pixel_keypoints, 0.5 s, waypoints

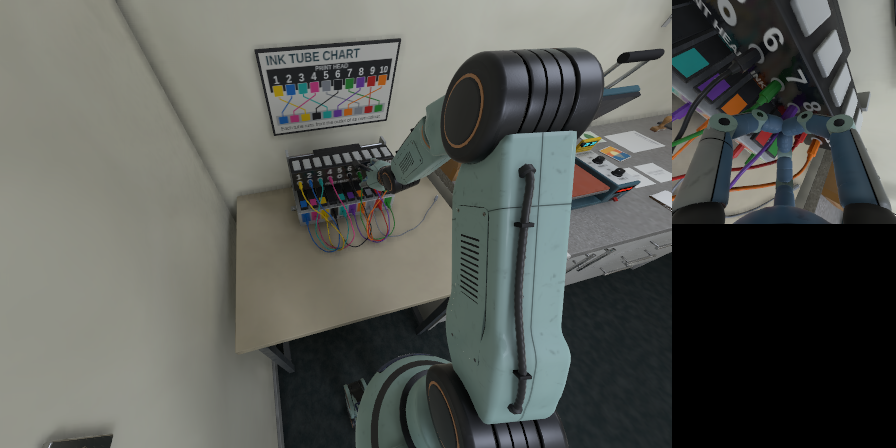R 125 -173 828, -15 -21 97, 79 -61 -1, 0, tips 0 -9 133, 5 3 131, -8 6 133. Base. Head -14 52. Camera 1556, 0 -62 -78

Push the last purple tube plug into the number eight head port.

R545427500529431500538422500t500493499i509505501m493503499 B500500500
